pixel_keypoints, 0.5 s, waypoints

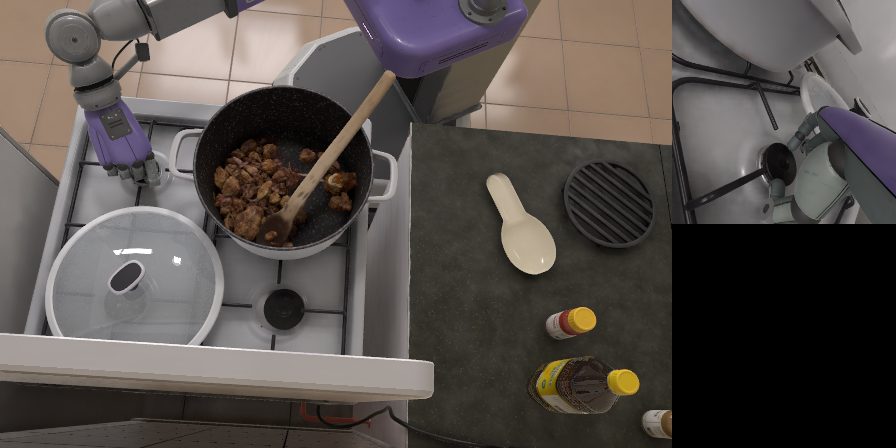R -320 -88 894, -16 44 89, 54 79 -29, 17, tips 17 22 106, 17 75 105, 7 32 70, -8 29 64, -17 31 56. Camera 825, 7 -32 -95

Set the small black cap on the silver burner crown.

R293354502303411499309426504t501509498i502490497m500500501r500500500l500500500
